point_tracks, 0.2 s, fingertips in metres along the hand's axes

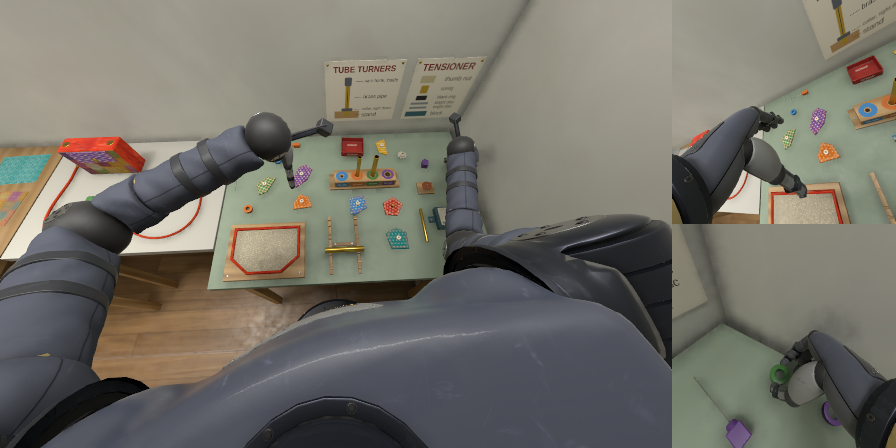R 440 -241 840, -7 2 100, 98 -17 8, 18, tips 16 23 124, 15 68 126, 6 43 67, -10 41 60, -21 40 54. L -130 -150 586, 0 43 90, 34 85 -41, 96, tips 15 12 123, 21 -106 124, 4 -106 125, -13 -107 122, -28 -104 102. Base. Camera 1499, 0 -43 -90
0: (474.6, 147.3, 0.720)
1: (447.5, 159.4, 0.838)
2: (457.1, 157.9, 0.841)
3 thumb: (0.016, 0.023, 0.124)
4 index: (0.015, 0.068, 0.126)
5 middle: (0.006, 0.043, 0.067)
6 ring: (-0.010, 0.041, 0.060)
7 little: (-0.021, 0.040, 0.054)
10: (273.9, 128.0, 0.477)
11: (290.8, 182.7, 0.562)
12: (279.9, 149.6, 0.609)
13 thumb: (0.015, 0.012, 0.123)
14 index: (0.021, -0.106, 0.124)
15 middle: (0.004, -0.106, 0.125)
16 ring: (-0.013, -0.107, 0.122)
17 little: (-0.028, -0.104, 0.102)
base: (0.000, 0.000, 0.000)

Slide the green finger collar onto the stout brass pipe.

0: (474.5, 147.3, 0.721)
1: (449.3, 159.1, 0.839)
2: (455.2, 158.1, 0.841)
3 thumb: (0.016, 0.026, 0.124)
4 index: (0.015, 0.064, 0.124)
10: (273.9, 128.0, 0.478)
11: (290.8, 182.7, 0.562)
12: (279.9, 149.6, 0.609)
